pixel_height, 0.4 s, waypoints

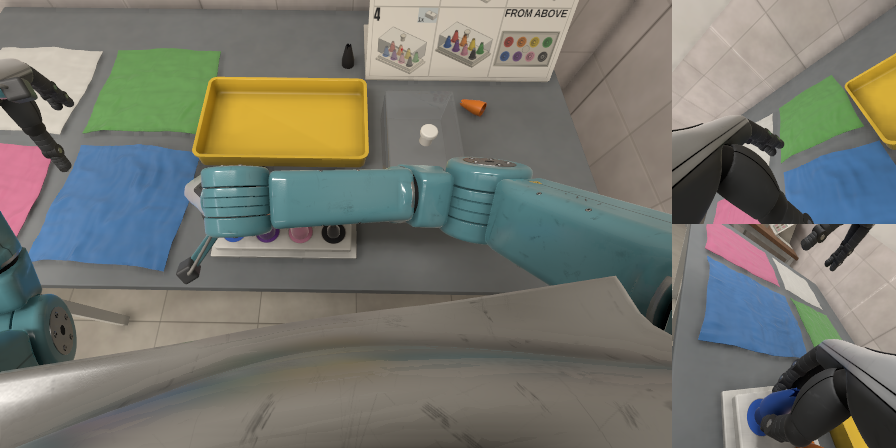R -183 485 221, 0 100 0, -69 0 73, 23, tips 15 25 124, 21 64 126, 4 62 125. L -389 364 309, 0 100 0, 33 0 -94, 96, tips 15 12 123, 21 -106 124, 4 -106 125. Base. Head -9 66. Camera 547, 0 91 41, 100 0 0

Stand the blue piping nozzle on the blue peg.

R226223052500500500485t501507499i500495499m500498499 L060129182 E500500
